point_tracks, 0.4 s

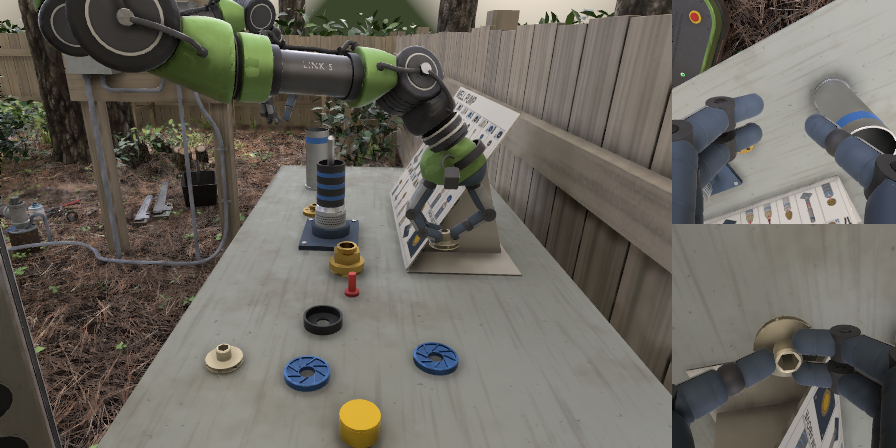R 164 22 696, 0 93 37, -99 -6 15, 9, tips 0 -13 129, 12 14 131, -12 12 131. L -134 -259 1112, -1 93 37, 57 -30 76, 29, tips 0 24 145, 12 -23 147, -12 -23 146. Base. Camera 365, 1 -93 -37
0: (452.3, 159.0, 0.652)
1: (454.6, 238.3, 0.694)
2: (434.7, 237.0, 0.698)
3: (0.000, -0.013, 0.129)
4: (0.012, 0.014, 0.131)
5: (-0.012, 0.012, 0.131)
10: (276.8, 61.8, 1.068)
11: (285.5, 113.6, 1.131)
12: (271.9, 116.1, 1.093)
13: (0.000, 0.024, 0.145)
14: (0.012, -0.023, 0.147)
15: (-0.012, -0.023, 0.146)
base: (0.000, 0.000, 0.000)

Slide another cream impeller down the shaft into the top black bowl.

0: (402.4, 110.3, 0.693)
1: (404.0, 187.8, 0.736)
2: (391.3, 187.0, 0.739)
3: (0.000, -0.009, 0.127)
4: (0.012, 0.008, 0.128)
5: (-0.012, 0.008, 0.128)
10: (277.0, 61.8, 1.068)
11: (285.7, 113.6, 1.131)
12: (272.0, 116.1, 1.094)
